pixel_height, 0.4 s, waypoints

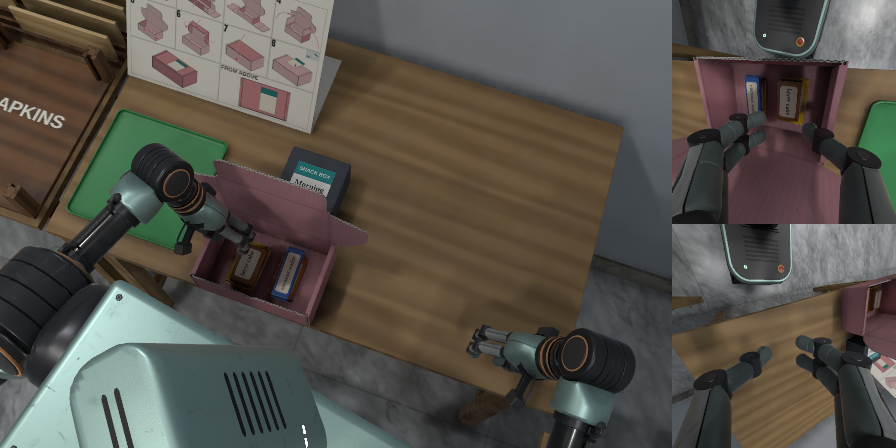R 245 1095 203, -37 91 21, -80 -42 43, 26, tips 0 -22 145, 12 21 146, -12 21 147. L -188 1151 415, 29 95 -11, -89 31 32, 39, tips 0 28 146, 12 -28 146, -12 -27 146. Base. Camera 1279, 0 93 36, 100 0 0

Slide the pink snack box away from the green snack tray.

R489353184500500500501i500500500m500500500 L201230129496500489501t500500500i500499500m500500500 B500500500
